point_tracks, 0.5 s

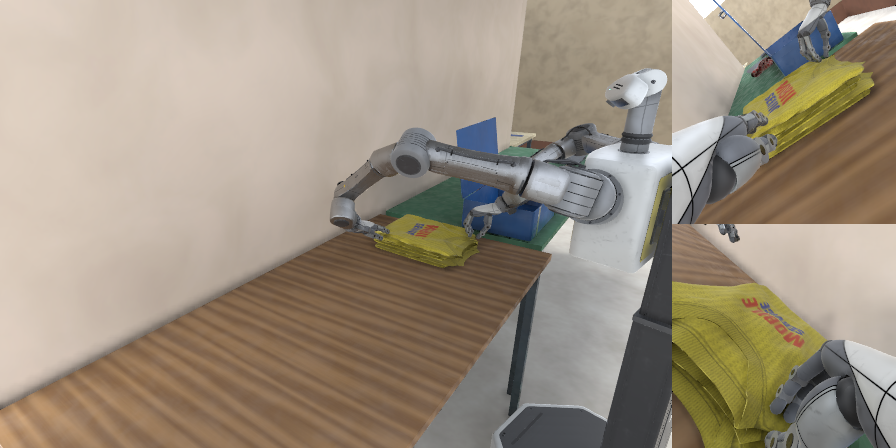R 552 41 1738, -14 89 44, -89 -31 34, 16, tips 16 34 134, 25 66 136, 7 67 135, -11 66 131. L 121 96 1541, 13 87 48, -58 46 -67, 39, tips 31 -105 101, 29 -155 104, 4 -166 110, -19 -157 106. Base. Camera 741, -2 -93 -36
0: (482.3, 206.0, 1.685)
1: (478.1, 234.7, 1.731)
2: (469.0, 231.8, 1.744)
3: (0.016, 0.034, 0.134)
4: (0.025, 0.066, 0.136)
5: (0.007, 0.067, 0.135)
6: (-0.011, 0.066, 0.131)
10: (366.2, 220.5, 1.483)
11: (364.9, 254.3, 1.521)
12: (373.6, 245.9, 1.561)
13: (0.031, -0.105, 0.101)
14: (0.029, -0.155, 0.104)
15: (0.004, -0.166, 0.110)
16: (-0.019, -0.157, 0.106)
base: (0.000, 0.000, 0.000)

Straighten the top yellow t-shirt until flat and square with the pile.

0: (483.0, 206.5, 1.685)
1: (474.3, 233.9, 1.737)
2: (469.4, 232.0, 1.744)
3: (0.017, 0.041, 0.135)
4: (0.025, 0.056, 0.135)
5: (0.007, 0.058, 0.135)
6: (-0.011, 0.057, 0.131)
10: (366.3, 220.5, 1.483)
11: (365.0, 254.2, 1.521)
12: (373.7, 245.8, 1.561)
13: (0.030, -0.105, 0.101)
15: (0.004, -0.165, 0.110)
16: (-0.019, -0.156, 0.105)
